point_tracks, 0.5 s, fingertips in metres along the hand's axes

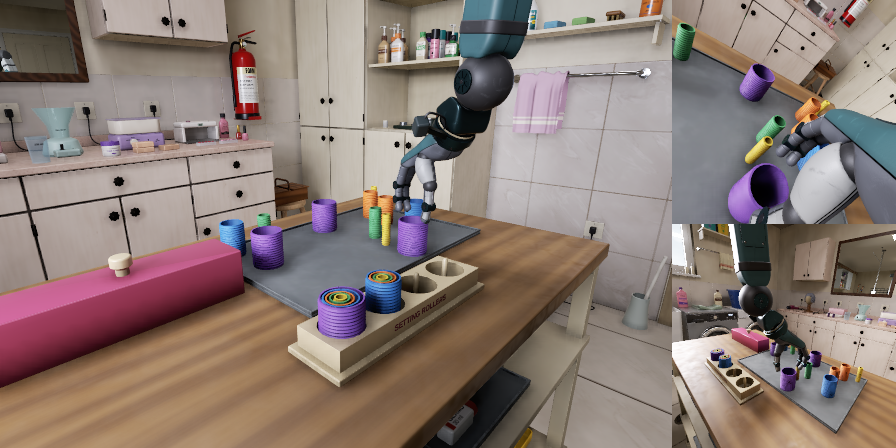R 136 -26 694, -6 96 28, -32 -28 90, 60, tips 15 9 124, 24 84 125, 7 84 125. Camera 274, -2 -95 -30
0: (421.3, 138.1, 0.661)
1: (425.2, 214.3, 0.658)
2: (402.1, 202.8, 0.730)
3 thumb: (0.015, 0.009, 0.124)
4 index: (0.024, 0.084, 0.125)
5 middle: (0.007, 0.084, 0.125)

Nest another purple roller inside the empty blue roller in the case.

0: (420.4, 153.7, 0.668)
1: (422.5, 228.1, 0.671)
2: (402.9, 217.1, 0.733)
3 thumb: (0.015, 0.014, 0.124)
4 index: (0.024, 0.078, 0.125)
5 middle: (0.007, 0.079, 0.125)
